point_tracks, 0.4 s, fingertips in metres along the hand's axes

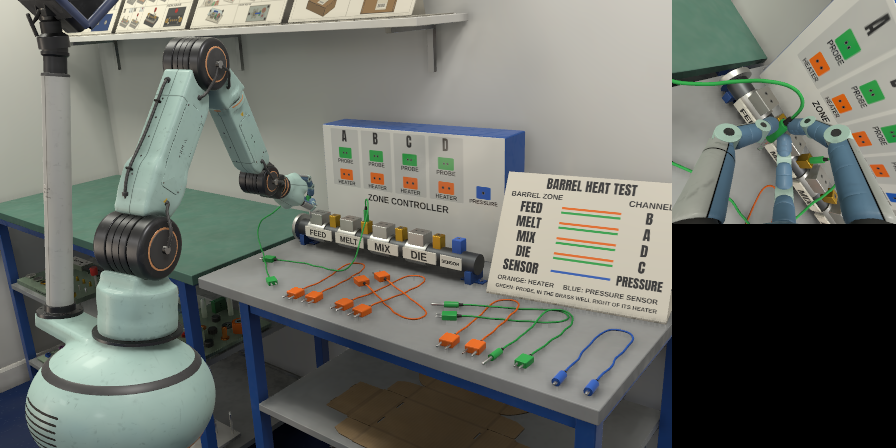R -74 -71 1809, 43 14 89, 89 -25 -39, 11, tips 0 -15 146, 11 7 144, -11 6 144. Base. Camera 1443, -7 -95 -30
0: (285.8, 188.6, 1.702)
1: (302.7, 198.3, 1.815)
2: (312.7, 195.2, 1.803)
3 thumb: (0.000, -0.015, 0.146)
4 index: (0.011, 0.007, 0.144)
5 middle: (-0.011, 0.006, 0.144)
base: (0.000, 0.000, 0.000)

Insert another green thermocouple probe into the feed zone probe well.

0: (303.1, 198.1, 1.751)
1: (324.9, 191.9, 1.856)
2: (330.8, 191.1, 1.845)
3 thumb: (0.001, 0.000, 0.138)
4 index: (0.004, -0.006, 0.138)
5 middle: (-0.009, -0.002, 0.142)
